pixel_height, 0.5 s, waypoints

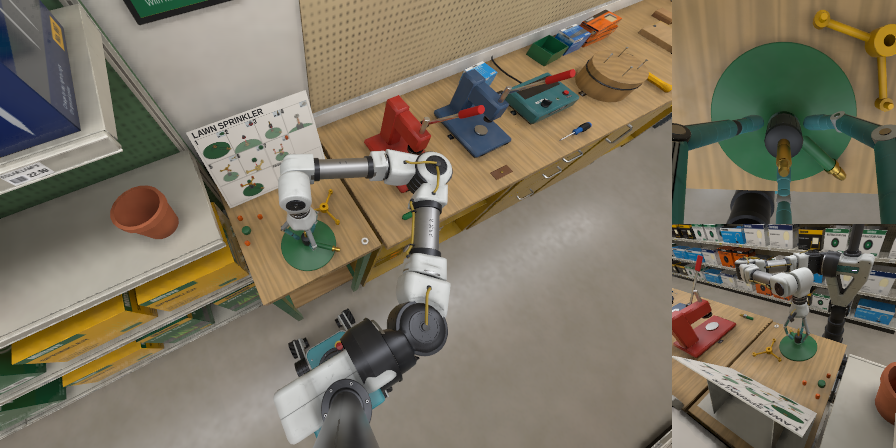R -101 842 340, 0 100 0, 100 0 0, 48, tips 0 -31 200, 26 15 199, -27 15 200. Camera 908, 0 91 42, 100 0 0

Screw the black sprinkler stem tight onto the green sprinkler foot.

R306237066500362500499t500501500i500500500m500500500
